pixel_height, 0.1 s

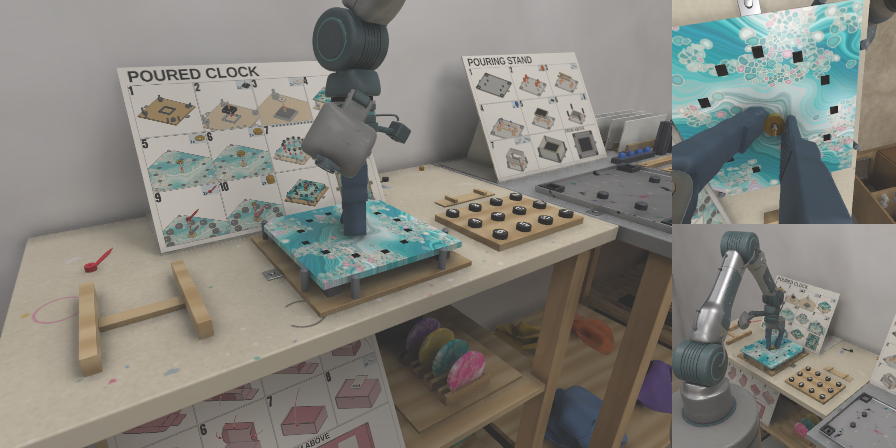R 23 243 558, 2 99 -12, 5 -12 -99, 24. Base. Camera 280, -1 39 92, 100 2 0

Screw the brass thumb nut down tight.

R350225038501557500476 B500500500
